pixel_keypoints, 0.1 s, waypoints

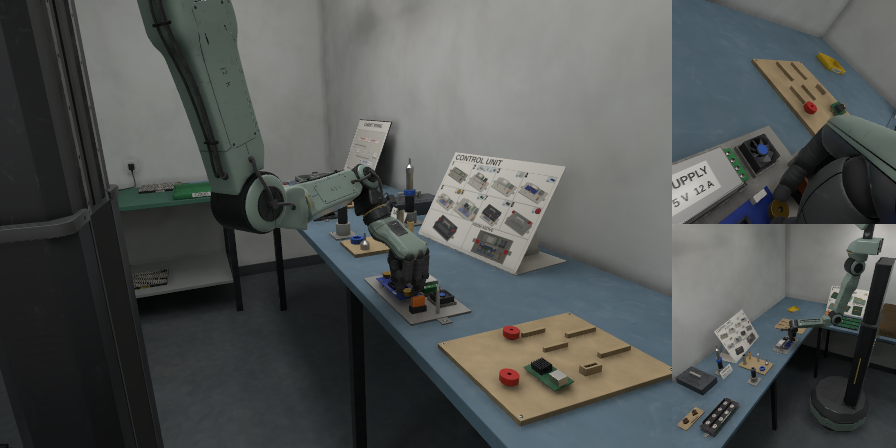R 163 144 984, 5 96 28, 68 17 -72, 4, tips 14 39 147, 23 72 150, 8 52 82, -13 48 74. Base. Camera 1255, -5 -96 -27

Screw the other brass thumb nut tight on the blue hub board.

R570518500568591498572595500t511519494i502479492m500500495r500501496 B500500500
